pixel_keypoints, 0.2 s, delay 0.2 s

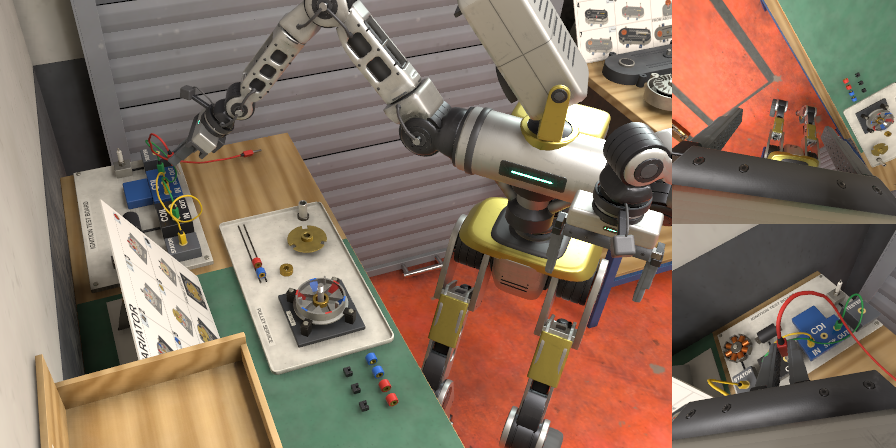R -349 -146 1559, -74 51 45, 2 -65 76, 12. L 361 74 997, -1 75 66, -89 -31 35, 110. Base. Camera 1096, 0 -75 -66

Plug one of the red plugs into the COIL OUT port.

R378410517335437522338429516 L778479500710555500803601500 B500500500
